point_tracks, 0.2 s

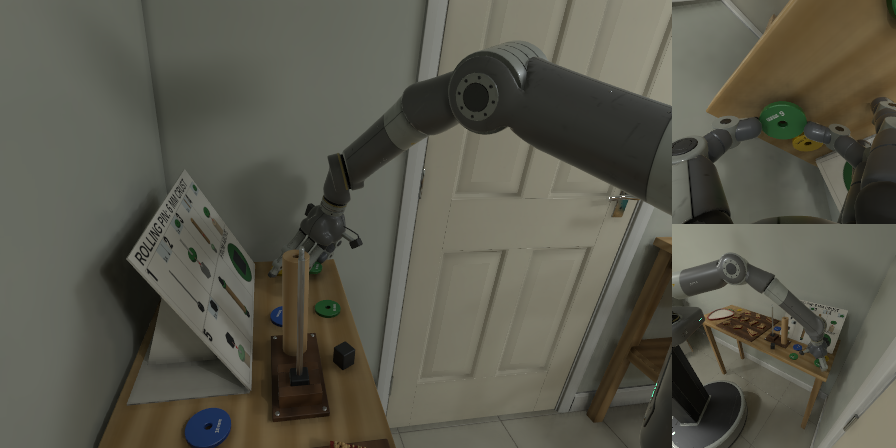R -64 106 986, -31 80 52, -61 25 -75, 47, tips 0 -38 160, 30 107 170, 0 33 160, -30 106 171. Camera 526, 5 -91 -41
0: (323.8, 227.2, 0.923)
1: (318.5, 259.7, 1.011)
2: (301.4, 268.5, 0.961)
3: (0.000, -0.038, 0.160)
4: (0.030, 0.107, 0.170)
5: (0.000, 0.033, 0.160)
6: (-0.030, 0.106, 0.171)

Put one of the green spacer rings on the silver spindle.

0: (321.7, 219.3, 0.899)
1: (314.7, 254.2, 0.981)
2: (301.0, 260.8, 0.943)
3: (0.000, -0.033, 0.157)
4: (0.030, 0.101, 0.174)
5: (0.000, 0.027, 0.159)
6: (-0.030, 0.100, 0.174)
